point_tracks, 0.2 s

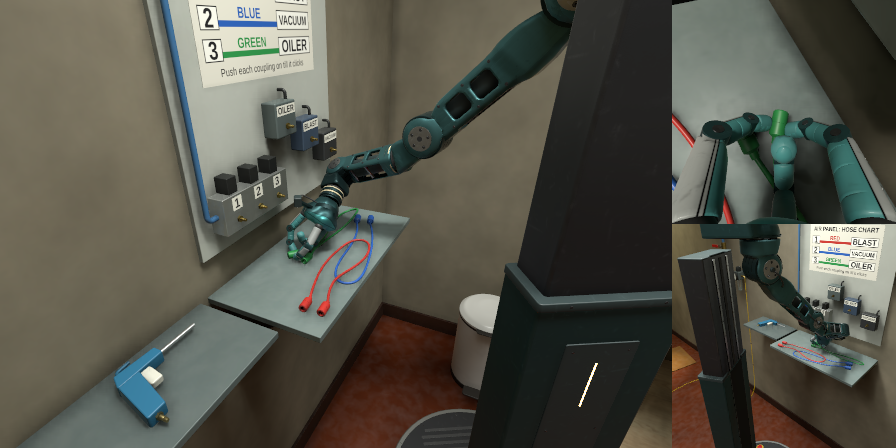R -100 72 959, -55 82 12, -18 -27 95, 19, tips 0 -24 150, 8 4 146, 18 -11 99. Base. Camera 502, -2 -89 -45
0: (321.5, 212.4, 0.944)
1: (296.3, 254.0, 0.941)
2: (295.0, 248.8, 0.978)
3: (0.000, -0.024, 0.150)
4: (0.008, 0.004, 0.146)
5: (0.018, -0.011, 0.099)
base: (0.000, 0.000, 0.000)

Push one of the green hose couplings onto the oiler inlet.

0: (321.3, 213.3, 0.944)
1: (296.3, 255.9, 0.935)
2: (294.6, 248.9, 0.984)
3: (0.000, -0.035, 0.148)
4: (0.017, 0.010, 0.145)
5: (0.019, -0.010, 0.099)
